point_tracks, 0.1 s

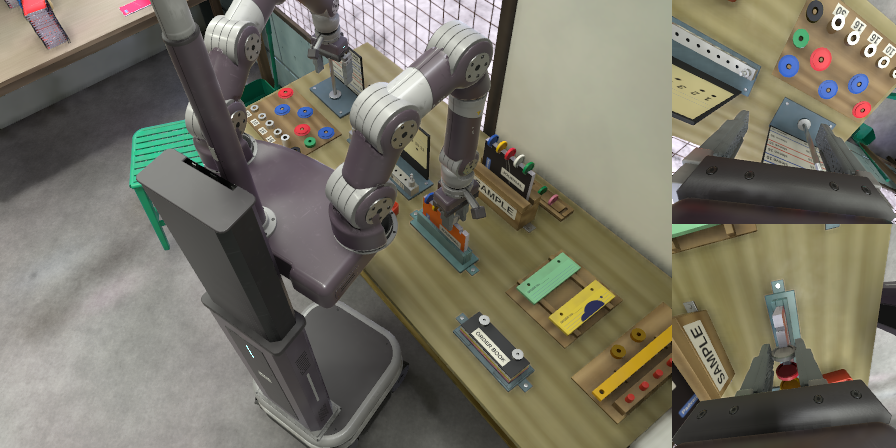R 282 -11 1338, 13 57 81, -81 53 -24, 32. L -7 -433 1610, 11 58 81, -79 -44 42, 94. Base. Camera 1239, -11 -58 -81
0: (455.6, 187.2, 1.240)
1: (461.3, 212.6, 1.344)
2: (444.7, 224.1, 1.332)
10: (327.7, 36.9, 1.513)
11: (317.3, 65.9, 1.634)
12: (348.6, 78.9, 1.585)
base: (0.000, 0.000, 0.000)

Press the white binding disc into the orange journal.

0: (455.5, 188.7, 1.244)
1: (456.2, 217.3, 1.344)
2: (449.7, 221.8, 1.339)
10: (327.8, 37.1, 1.513)
11: (317.3, 66.0, 1.634)
12: (348.6, 79.0, 1.586)
